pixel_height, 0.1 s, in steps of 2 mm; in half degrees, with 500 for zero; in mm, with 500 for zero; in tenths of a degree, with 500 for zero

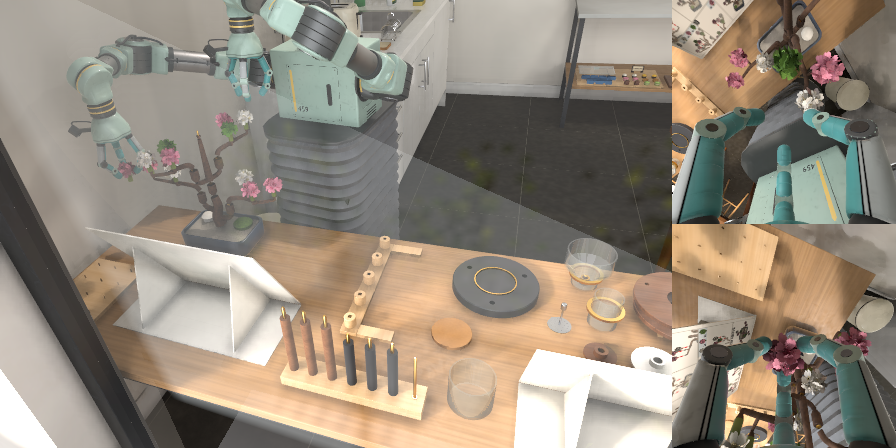R -586 555 1113, 3 100 0, 51 -2 86, 34, tips 0 -24 146, 22 13 146, -23 13 146. L -259 424 1238, -5 100 -8, -88 -1 48, 51, tips 0 33 146, 29 -16 146, -29 -17 147. Base. Camera 1577, -5 57 82, 100 8 0

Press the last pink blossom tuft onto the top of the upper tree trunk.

R134146535500494498485t500517493i478488489m521486489 L261100572502494499501t500499500i500500500m501500500
